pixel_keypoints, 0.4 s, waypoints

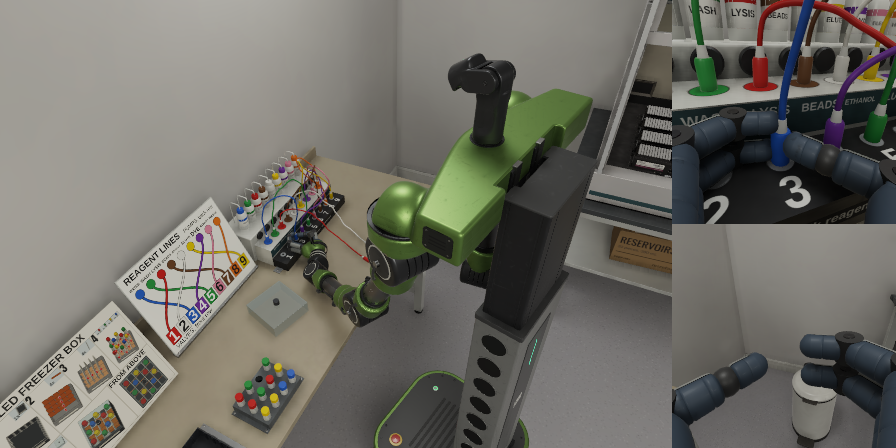R 547 -186 1936, 16 -62 77, 98 -1 -21, 22, tips 0 -20 130, 12 19 131, -12 19 131. L -153 37 1879, -65 -47 60, 76 -43 49, 3, tips 0 8 123, 12 -11 131, -12 -13 132. Base. Camera 2121, -7 -74 -67

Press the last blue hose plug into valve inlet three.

R642453501634426502648426501t500500500i500500500m500500500 L478536499460512497457514500t500485490i500518488m500520487 B500500500
